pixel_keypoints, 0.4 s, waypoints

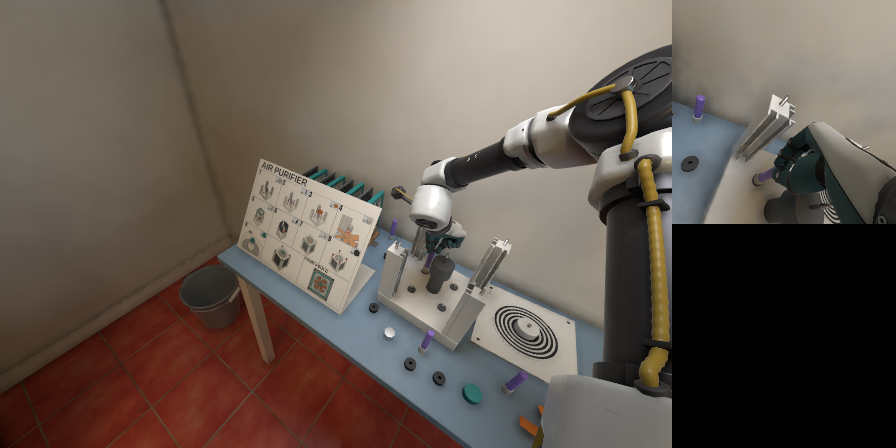R 265 65 701, 0 75 67, 81 -39 44, 1, tips 16 37 125, 21 52 125, 4 54 125, -10 40 66, -21 39 60. Base. Head -24 34. Camera 618, 4 -77 -63

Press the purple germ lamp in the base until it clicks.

R608483506594536509597533504t496509497i498500499m499493493r500500500l501500499 B500500500
